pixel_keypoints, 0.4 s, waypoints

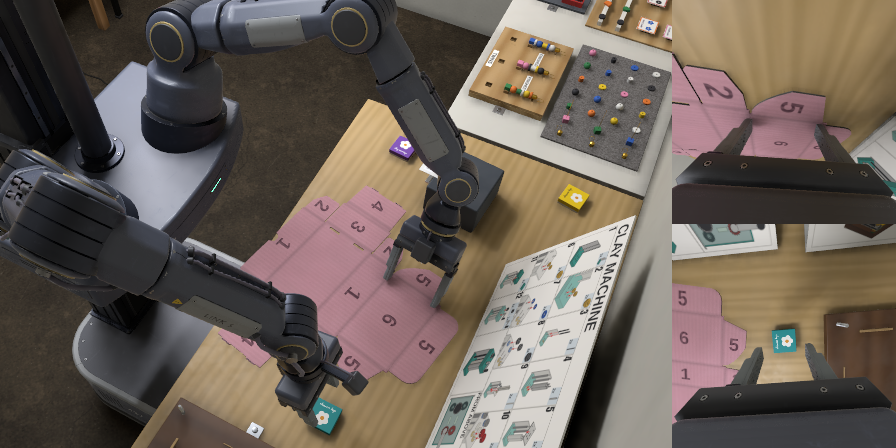R -23 272 1060, 16 62 77, -46 74 -50, 60. L 140 114 1251, -29 83 48, 82 47 -32, 89. Base. Camera 1896, 0 -56 -83

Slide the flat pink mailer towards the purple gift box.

R470707500 L583487522595587523538553516 B500500500
